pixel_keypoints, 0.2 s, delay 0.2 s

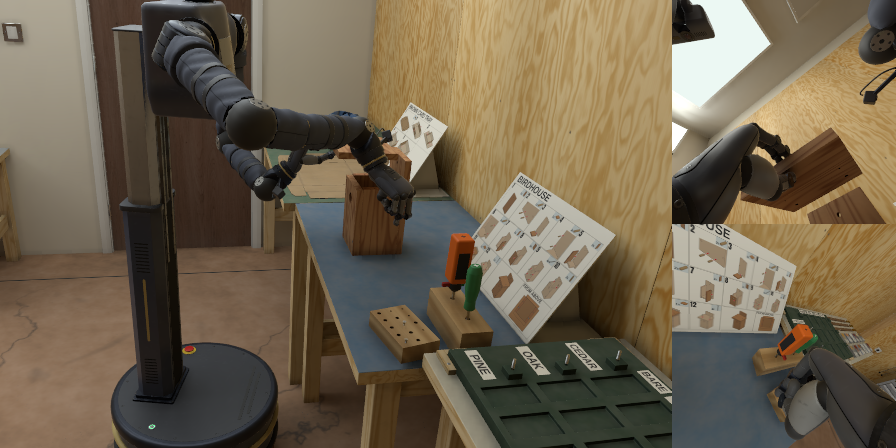R 140 -6 1345, -3 91 41, 83 25 -50, 0, tips 21 44 80, 18 46 124, 6 43 75, -10 40 66, -22 38 59. L -3 -211 1584, 98 -11 14, 5 92 40, 12, tips 15 -33 124, 24 -60 126, 6 -61 125, -11 -42 56, -22 -42 51. Base. Camera 723, 6 -92 -39

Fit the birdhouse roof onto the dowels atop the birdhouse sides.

R563422500t500501500i500502501m500500500r500500501l500500500 L464420518506418517506408520t503476491i497514495m499511495r500500500l501500500 B500500500
